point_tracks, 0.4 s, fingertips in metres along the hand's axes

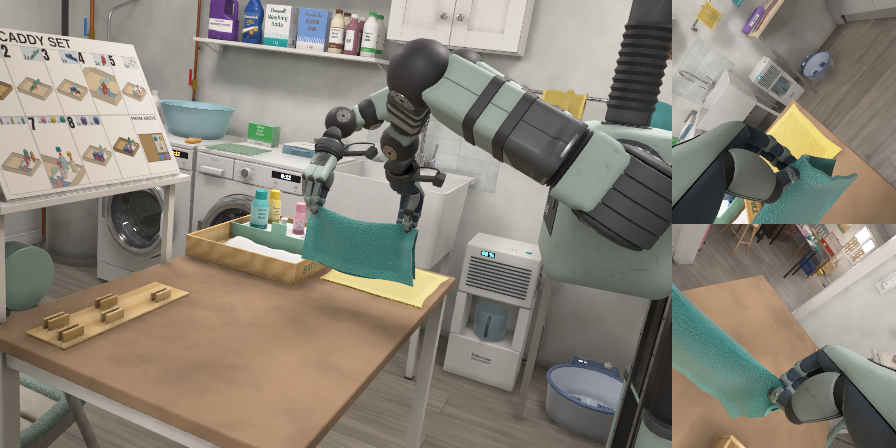R -39 -35 1245, -12 96 26, -42 19 -89, 0, tips 16 40 101, 14 52 105, 4 44 103, -8 36 47. L 146 8 1177, -12 96 24, -42 17 -89, 0, tips 13 -38 102, 17 -50 105, 4 -52 105, -11 -45 102. Base. Camera 480, 12 -96 -25
0: (323.0, 151.1, 1.213)
1: (318.6, 206.0, 1.253)
2: (314.4, 207.6, 1.236)
3 thumb: (0.016, 0.040, 0.101)
4 index: (0.014, 0.052, 0.105)
5 middle: (0.004, 0.044, 0.103)
6 ring: (-0.008, 0.036, 0.047)
10: (416.4, 168.5, 1.148)
11: (405.7, 228.1, 1.168)
12: (408.8, 226.3, 1.186)
13 thumb: (0.013, -0.038, 0.102)
14 index: (0.017, -0.050, 0.105)
15 middle: (0.004, -0.052, 0.105)
16 ring: (-0.011, -0.045, 0.102)
base: (0.000, 0.000, 0.000)

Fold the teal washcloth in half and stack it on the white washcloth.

0: (323.1, 151.0, 1.212)
1: (318.7, 206.0, 1.252)
2: (314.5, 207.6, 1.235)
3 thumb: (0.018, 0.066, 0.085)
4 index: (0.016, 0.033, 0.097)
5 middle: (0.004, 0.032, 0.096)
6 ring: (-0.008, 0.035, 0.048)
10: (416.5, 168.4, 1.147)
11: (405.9, 228.0, 1.167)
12: (408.9, 226.3, 1.185)
13 thumb: (0.017, -0.065, 0.084)
14 index: (0.017, -0.030, 0.095)
15 middle: (0.004, -0.041, 0.100)
16 ring: (-0.011, -0.046, 0.102)
base: (0.033, -0.023, 0.002)
